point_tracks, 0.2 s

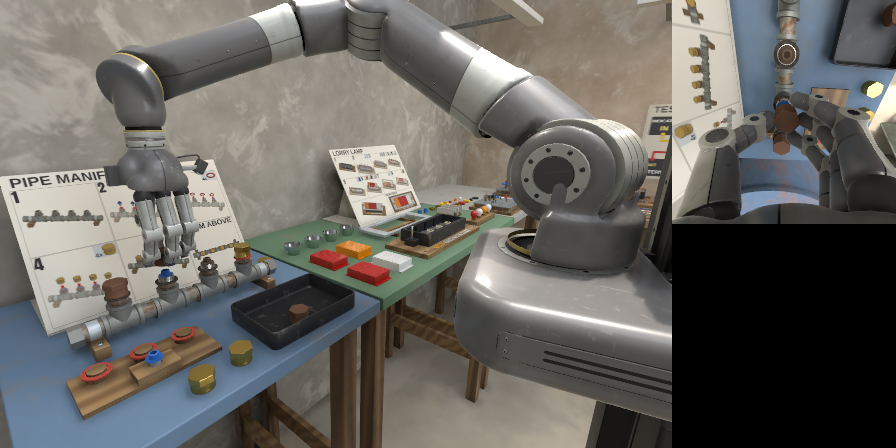R -309 44 615, 1 96 27, 74 18 -65, 28, tips 0 -23 175, 30 16 176, 0 28 179, -30 15 176. Base. Camera 1199, -1 -96 -27
0: (151.0, 180.6, 0.582)
1: (155.7, 244.9, 0.631)
2: (167.0, 251.0, 0.599)
3: (0.000, -0.023, 0.175)
4: (0.030, 0.016, 0.176)
5: (0.000, 0.028, 0.179)
6: (-0.030, 0.015, 0.176)
base: (0.000, 0.000, 0.000)

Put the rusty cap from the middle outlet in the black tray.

0: (156.1, 178.3, 0.580)
1: (166.2, 243.2, 0.628)
2: (166.0, 248.9, 0.598)
3: (0.000, -0.014, 0.172)
5: (0.000, 0.012, 0.175)
6: (-0.030, 0.016, 0.176)
